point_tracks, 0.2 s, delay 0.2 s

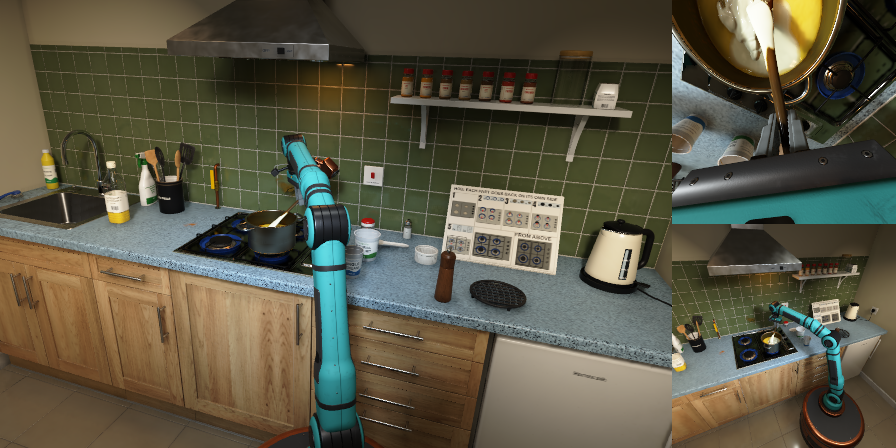R -142 -89 1693, 7 91 40, -45 -33 83, 13. Base. Camera 720, 3 -93 -36
0: (295.9, 171.4, 1.645)
1: (300.9, 201.7, 1.680)
2: (297.7, 199.3, 1.707)
base: (0.000, 0.000, 0.000)

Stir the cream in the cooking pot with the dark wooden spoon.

0: (270.7, 160.1, 1.578)
1: (285.8, 187.3, 1.631)
2: (283.9, 185.9, 1.648)
